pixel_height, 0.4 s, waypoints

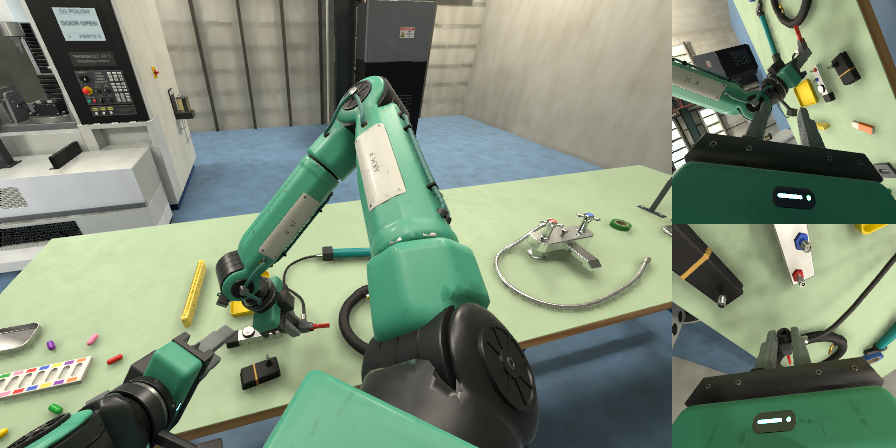R -94 561 435, 41 90 16, -7 -14 99, 20. L -174 389 263, 20 46 87, -48 82 -32, 40. Camera 639, 0 54 84, 100 0 0

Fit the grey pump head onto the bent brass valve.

R290318090517532494480 L236337227501507511500
